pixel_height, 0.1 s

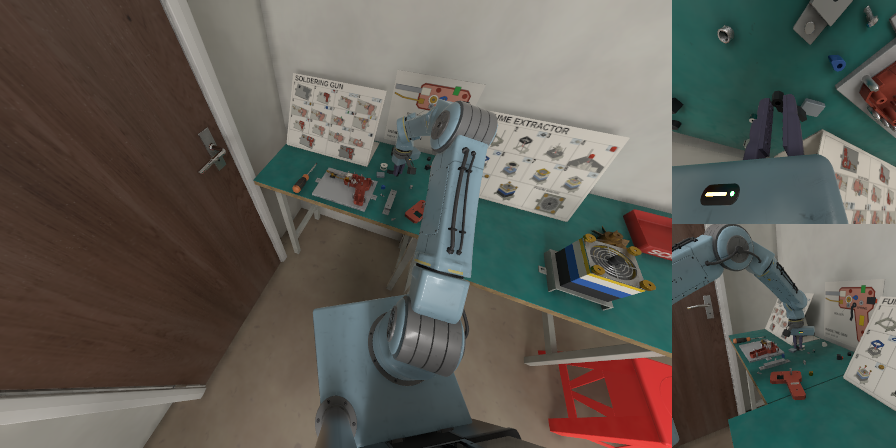R 249 629 701, 0 100 0, -90 0 -44, 13. Head -9 55. Camera 687, 0 82 57, 100 0 0

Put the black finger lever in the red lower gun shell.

R389171066500466500498
